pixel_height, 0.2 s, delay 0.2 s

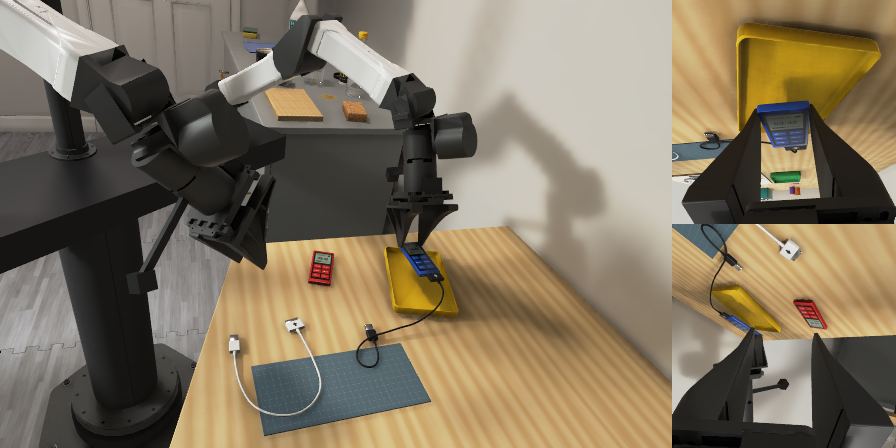R -67 387 485, 60 73 34, -74 34 58, 46. L 201 467 689, 16 86 -49, 96 -1 29, 39. Camera 526, 7 54 84, 99 -13 0

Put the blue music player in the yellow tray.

R247258139 L412243050500495502490
